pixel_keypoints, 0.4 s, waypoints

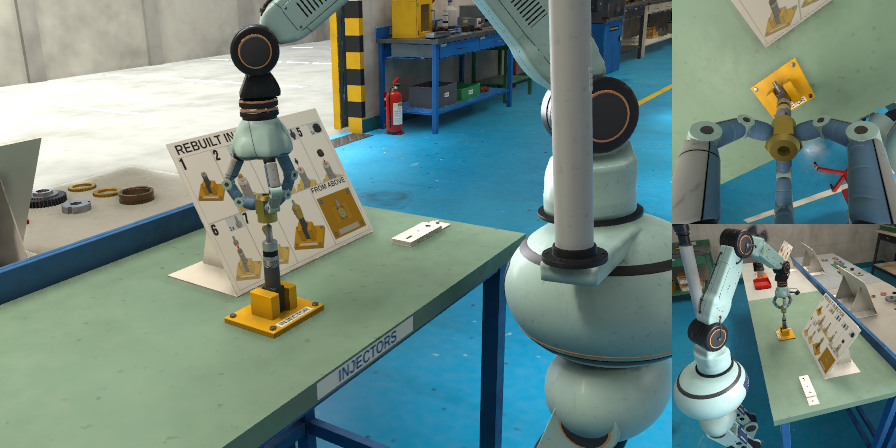R -110 -23 1187, 5 95 31, 99 0 -17, 27, tips 0 -22 132, 19 11 132, -18 10 132. Base. Camera 1382, -4 -95 -31

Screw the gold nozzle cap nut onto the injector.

R427398509424506507442506509t500507496i490494494m510495494 B500500500
